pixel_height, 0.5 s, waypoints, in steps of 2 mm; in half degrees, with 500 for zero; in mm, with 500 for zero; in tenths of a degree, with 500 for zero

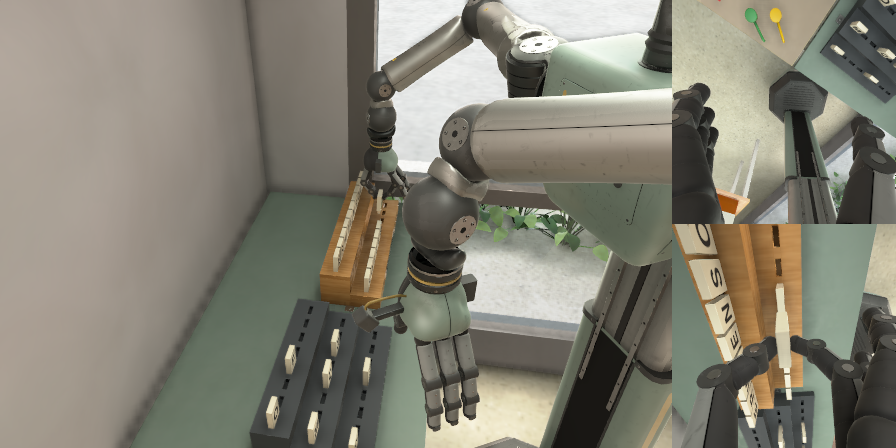R 103 811 1282, 1 100 1, 98 -1 -19, 6, tips 0 -13 144, 23 77 145, 0 11 146, -23 78 145. L 99 546 456, 0 100 0, -31 0 95, 126, tips 0 76 145, 23 -74 147, 0 -74 147, -23 -74 147. Base. Camera 1796, -1 58 82, 100 2 0

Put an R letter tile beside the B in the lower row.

R381199462500500501494t500513494i500501500m500479489r500500500 L424364625500500500500 B500500500
